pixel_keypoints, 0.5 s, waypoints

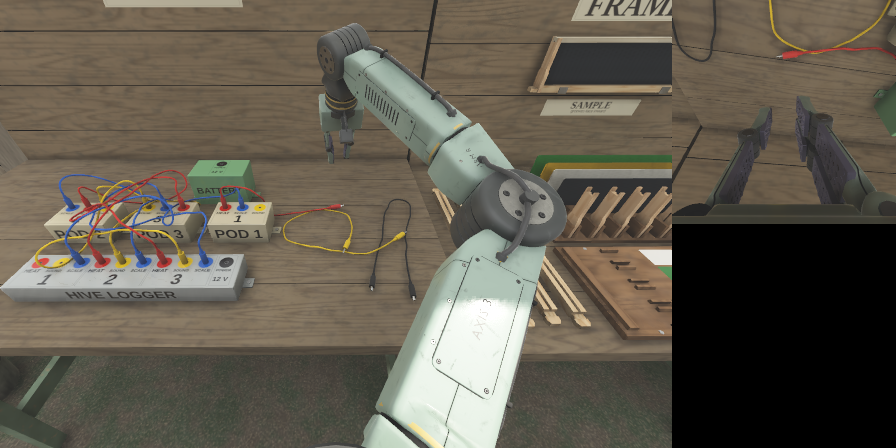R 6 -175 707, -3 44 90, -99 10 -8, 26. Base. Head 0 40. Camera 502, 0 -77 -64

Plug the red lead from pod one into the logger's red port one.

R495338540506404512489397534 B500500500
